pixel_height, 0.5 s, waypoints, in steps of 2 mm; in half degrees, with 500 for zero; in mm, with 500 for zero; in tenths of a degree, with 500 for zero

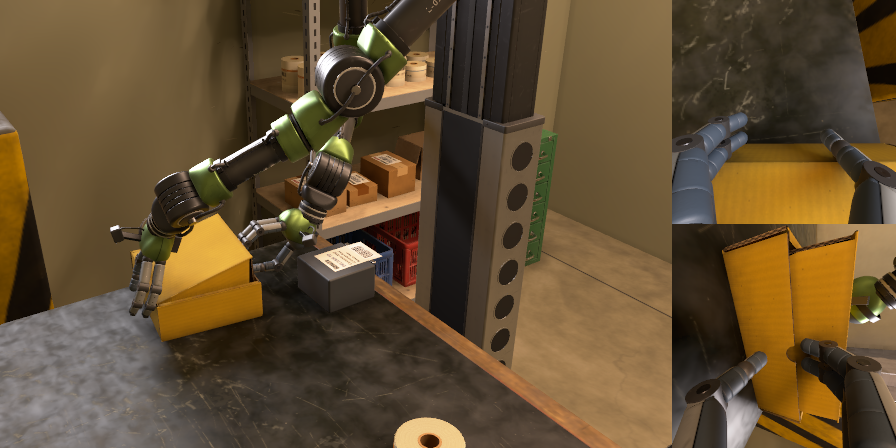R -176 694 1265, -83 37 -41, -33 -93 -16, 36, tips 0 -27 146, 12 26 146, -12 26 146. L -368 699 1128, -36 91 -18, -36 4 93, 80, tips 0 49 146, 12 -48 147, -12 -48 147. Base. Camera 1612, 0 44 90, 100 0 0

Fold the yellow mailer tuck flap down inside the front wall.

R250256459500500500501t500500500i500501501m500500500 L138295456500500500499t500500500i500501500m500501500 B500501500
